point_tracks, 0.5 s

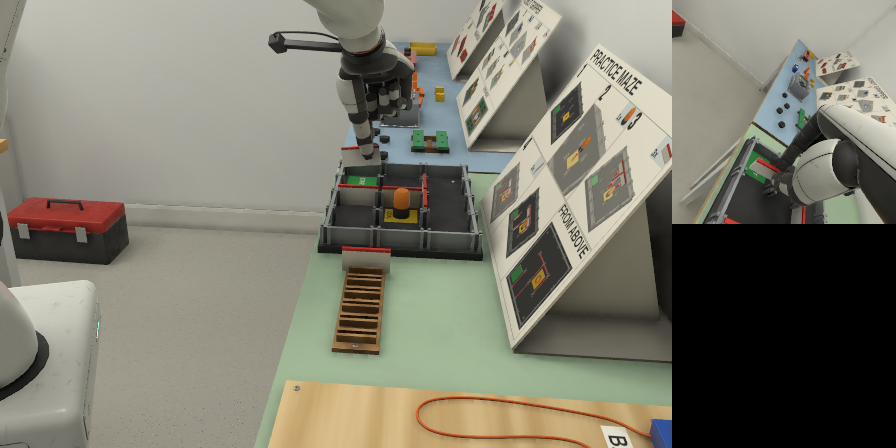R 52 -130 1139, 11 88 46, 18 -48 86, 0, tips 21 57 176, 23 78 178, 9 64 89, -15 60 80, -31 59 73. Camera 442, 1 -91 -41
0: (359.9, 72.1, 1.084)
1: (365.9, 146.1, 1.131)
2: (367.6, 141.4, 1.148)
3: (0.021, 0.057, 0.176)
4: (0.023, 0.078, 0.178)
5: (0.009, 0.064, 0.089)
6: (-0.015, 0.060, 0.080)
7: (-0.031, 0.059, 0.073)

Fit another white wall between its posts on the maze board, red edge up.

0: (357.1, 80.8, 1.089)
1: (365.6, 154.0, 1.135)
2: (366.9, 149.4, 1.152)
3: (0.023, 0.075, 0.170)
4: (0.026, 0.061, 0.171)
7: (-0.030, 0.059, 0.073)
